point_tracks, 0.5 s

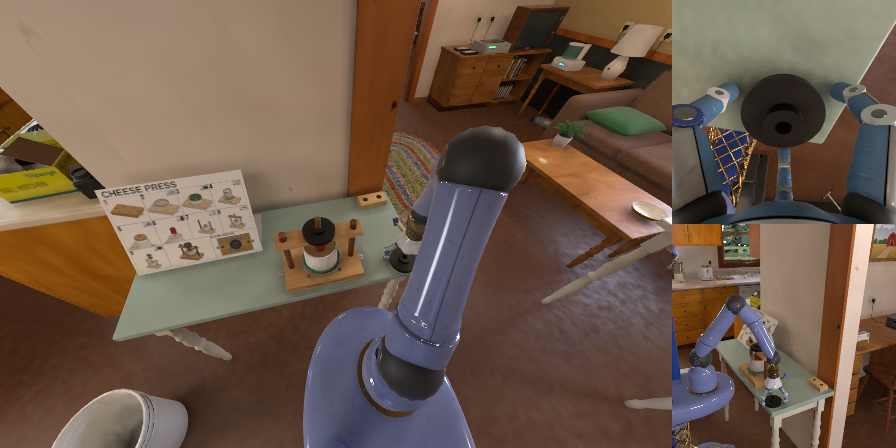R 245 125 805, 1 63 77, 100 5 -5, 112, tips 0 -64 147, 55 32 147, -55 32 146. Base. Camera 717, 0 -64 -77
0: (411.6, 238.5, 0.712)
1: (384.5, 256.9, 0.808)
2: (421.7, 258.9, 0.802)
3: (0.000, -0.064, 0.147)
4: (0.055, 0.032, 0.147)
5: (-0.055, 0.032, 0.146)
base: (0.000, 0.000, 0.000)

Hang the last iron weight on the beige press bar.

0: (411.6, 238.6, 0.712)
1: (386.2, 257.0, 0.808)
2: (419.9, 258.8, 0.802)
3: (0.000, -0.059, 0.147)
4: (0.050, 0.028, 0.147)
5: (-0.048, 0.028, 0.146)
